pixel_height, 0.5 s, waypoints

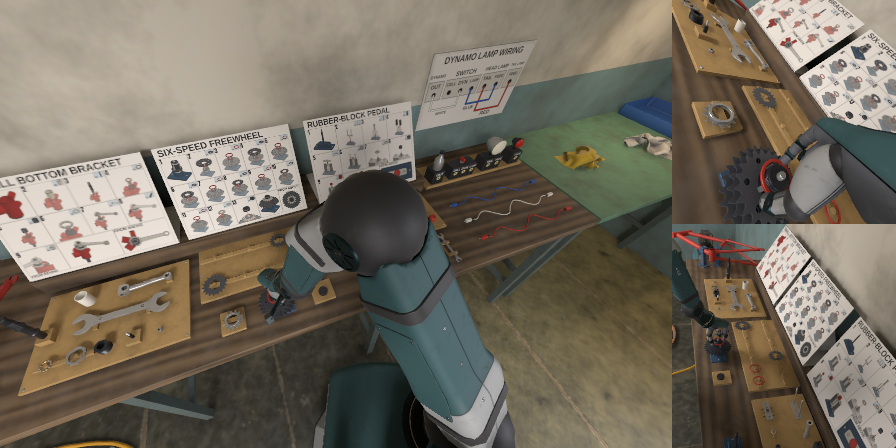R -177 716 335, -1 100 1, -73 -1 68, 26, tips 15 18 124, 15 73 125, 6 45 63. Base. Camera 796, 0 77 64, 100 0 0

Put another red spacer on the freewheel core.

R274294075500500500484t500511499i501489498m500500500 B500500500
